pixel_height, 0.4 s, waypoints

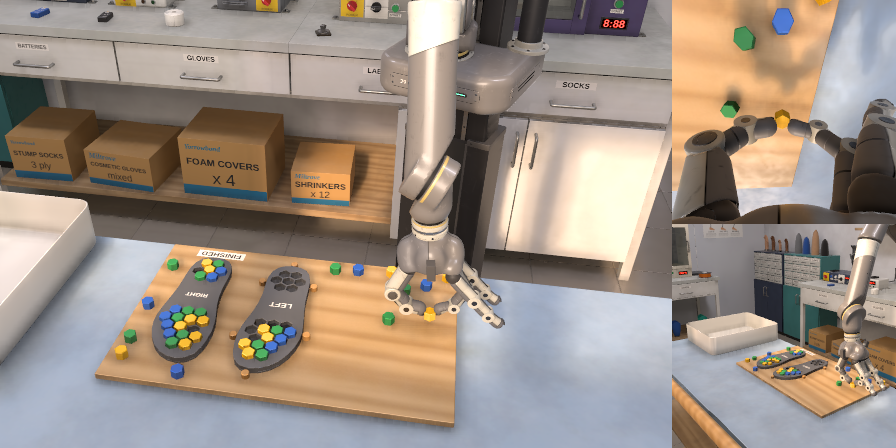R 180 808 916, 10 99 -1, 99 -10 -9, 12, tips 0 -21 158, 30 114 166, 0 15 160, -30 114 166. Base. Camera 862, 1 56 83, 100 -1 0

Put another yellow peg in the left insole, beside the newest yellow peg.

R391309064501501501488t500502499i500505495m500497499r500506495 B500500500
